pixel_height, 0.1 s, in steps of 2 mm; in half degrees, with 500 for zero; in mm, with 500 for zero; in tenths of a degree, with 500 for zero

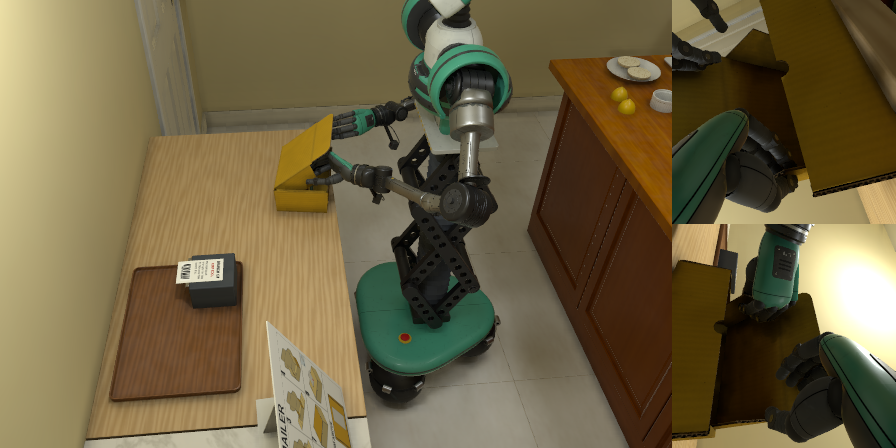R -6 1098 1655, -96 27 2, -14 -42 -90, 31, tips 15 24 124, 21 70 125, 4 70 125, -13 70 122, -27 72 109. L -72 1140 1487, -95 25 -20, 25 18 -95, 0, tips 14 -34 123, 20 -45 122, 2 -48 125, -12 -49 119, -27 -51 109. Base. Camera 2126, 0 66 75, 100 0 0

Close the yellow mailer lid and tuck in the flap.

R336130522481503499501t500500500i500500500m500500500r500500500l500500500 L308178493500499500500t506468485i498519487m503510494r500502499l500500500 B500500500
